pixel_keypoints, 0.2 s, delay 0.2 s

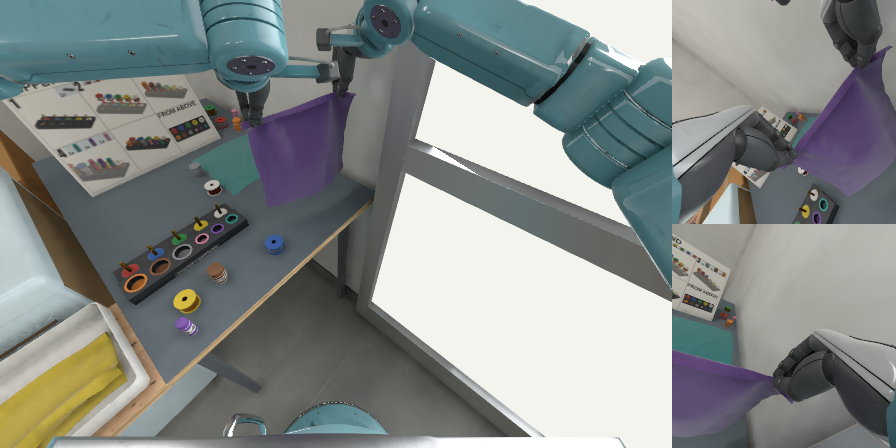R 7 -265 498, -17 43 88, -19 -90 40, 0, tips 14 43 122, 20 53 125, 5 52 123. L -137 -178 426, -17 44 88, 38 86 -35, 0, tips 11 -45 124, 21 -45 124, 5 -57 124. Base. Head 0 50. Camera 519, 0 -64 -77

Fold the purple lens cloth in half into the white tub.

R538181364519302401519291402t504519491i500486494m500496498 L404206397420338431419324433t507475488i498515492m500505498 B500500500 E499500
